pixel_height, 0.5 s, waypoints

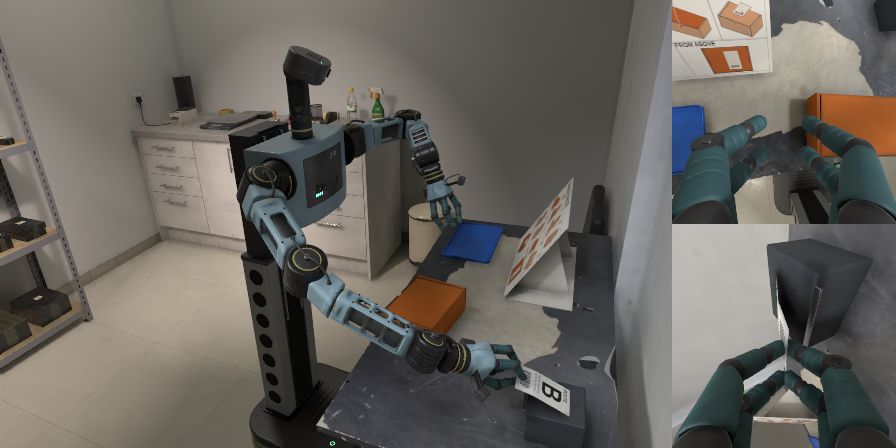R 334 734 815, 90 41 14, -43 88 19, 0, tips 18 -4 130, 19 5 131, -19 5 130, -19 -4 130. L 307 629 1354, 29 90 -33, -56 -12 -82, 34, tips 18 25 131, 19 -25 131, -19 -26 131, -19 25 131. Base. Camera 856, -3 41 91, 100 7 0

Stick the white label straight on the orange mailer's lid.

R523346186500500500500t500530478i500458460m500461464r500540462 L450222227t500500500i500500500m500500500r500500500 B500500500
